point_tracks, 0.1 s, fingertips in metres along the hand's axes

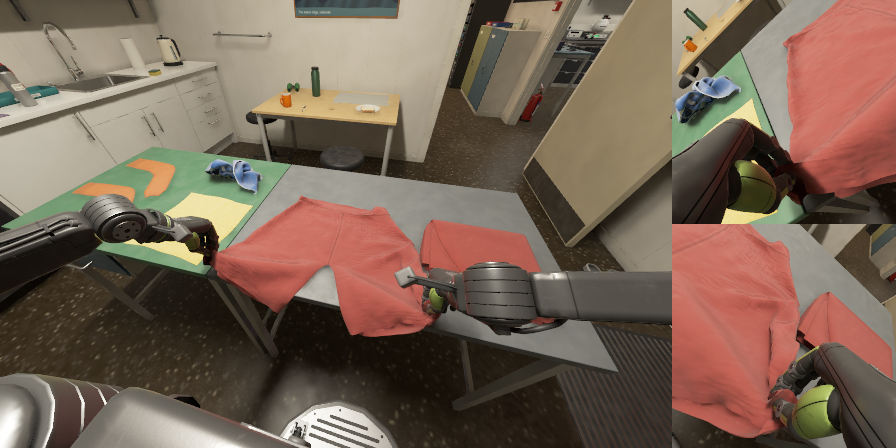R 197 178 470, -4 80 59, 25 -57 78, 0, tips 15 45 121, 23 58 126, 5 60 125, -13 53 122, -28 54 109. L -330 74 577, -1 75 66, -26 63 -73, 0, tips 16 -47 121, 22 -60 126, 3 -55 125, -12 -51 122, -27 -53 109. Base. Head 15 44. Camera 1333, 0 -72 -69
0: (448.2, 268.7, 0.399)
1: (429.4, 311.9, 0.462)
2: (428.6, 303.7, 0.478)
3 thumb: (0.015, 0.045, 0.121)
4 index: (0.023, 0.058, 0.126)
5 middle: (0.005, 0.060, 0.125)
6 ring: (-0.013, 0.053, 0.122)
7 little: (-0.028, 0.054, 0.109)
10: (187.5, 215.7, 0.498)
11: (204.5, 254.6, 0.570)
12: (209.7, 249.0, 0.585)
13 thumb: (0.016, -0.047, 0.121)
14 index: (0.022, -0.060, 0.126)
15 middle: (0.003, -0.055, 0.125)
16 ring: (-0.012, -0.051, 0.122)
17 little: (-0.027, -0.053, 0.109)
base: (0.000, 0.000, 0.000)
head: (0.262, 0.763)

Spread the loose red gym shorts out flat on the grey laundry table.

0: (448.3, 273.0, 0.403)
1: (429.7, 316.5, 0.464)
2: (428.9, 308.3, 0.480)
3 thumb: (0.020, 0.076, 0.102)
4 index: (0.019, 0.034, 0.115)
5 middle: (0.005, 0.047, 0.119)
6 ring: (-0.013, 0.052, 0.121)
10: (187.8, 219.9, 0.502)
11: (203.9, 258.6, 0.572)
12: (209.1, 252.9, 0.587)
13 thumb: (0.021, -0.078, 0.101)
14 index: (0.019, -0.033, 0.114)
15 middle: (0.004, -0.045, 0.119)
17 little: (-0.027, -0.054, 0.109)
